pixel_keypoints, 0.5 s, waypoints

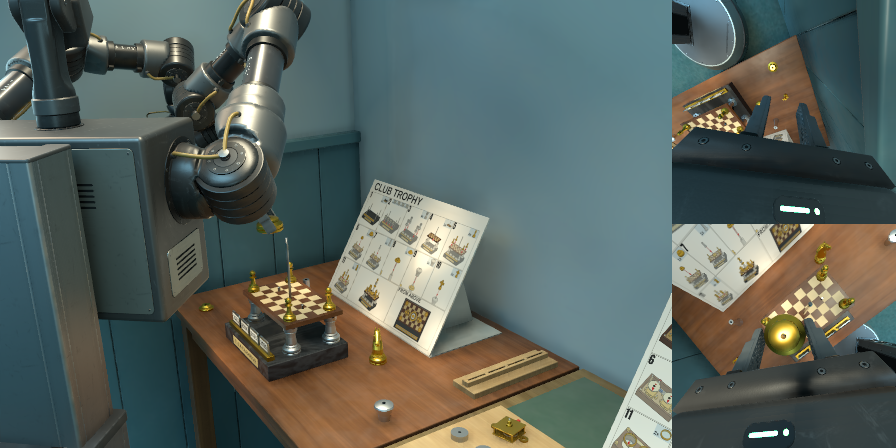R -135 -4 1420, 50 82 28, 3 30 -95, 55. L -334 -104 1597, 4 95 30, 12 -31 94, 37. Base. Camera 674, -4 -95 -30

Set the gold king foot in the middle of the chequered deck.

R420421481455491467445505473 L350355500 B500500500
